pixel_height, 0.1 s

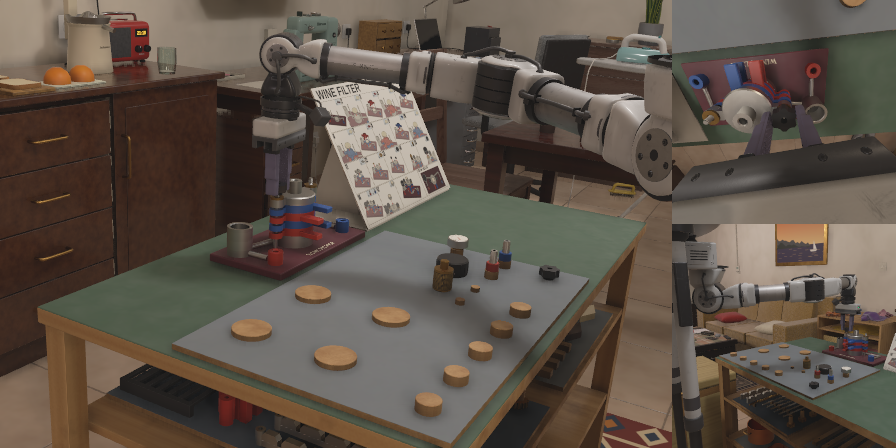R -79 364 1333, 0 100 0, -39 0 -92, 32. Base. Camera 497, 2 31 95, 100 -6 0

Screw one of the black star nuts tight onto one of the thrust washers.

R277184133500509500491 B500500500
